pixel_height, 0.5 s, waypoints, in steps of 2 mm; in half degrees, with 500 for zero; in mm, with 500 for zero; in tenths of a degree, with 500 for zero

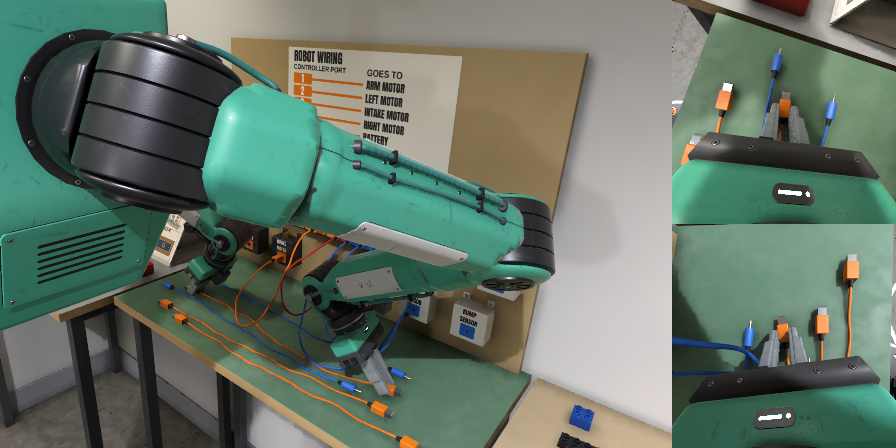R 113 569 723, 52 82 -24, -42 0 -91, 15. L -312 569 1053, -50 81 31, 53 0 85, 15. Base. Camera 1385, 2 35 94, 100 -5 0

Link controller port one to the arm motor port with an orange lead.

R360363438501464501485 L180274436499545499485 B500500500
